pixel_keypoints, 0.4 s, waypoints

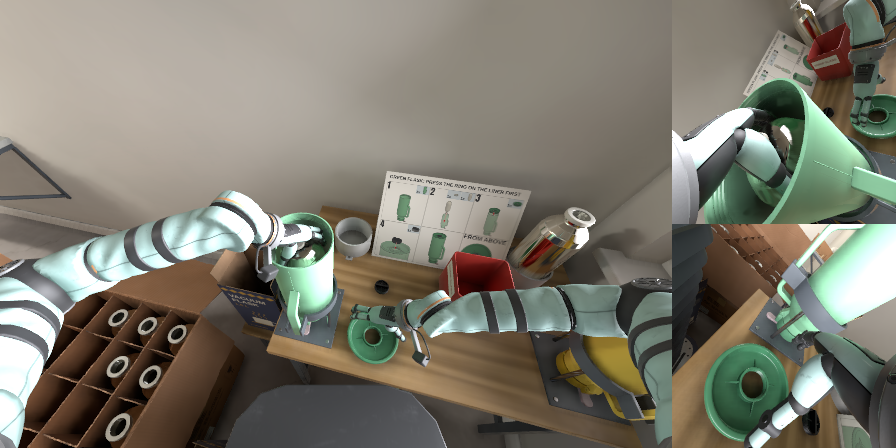R 105 268 629, 0 66 75, -90 -33 29, 81, tips 12 -28 92, 18 106 93, 3 107 94. L -72 71 527, 0 66 75, -74 51 -45, 81, tips 12 17 100, 18 -95 100, 4 -95 103. Base. Head 0 45. Camera 736, 0 -66 -75

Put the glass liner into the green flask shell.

R546626500558667500522640500t500500500i500500500m500500500 L459488487451570478480522499t501499500i500499500m499501500 B500500500
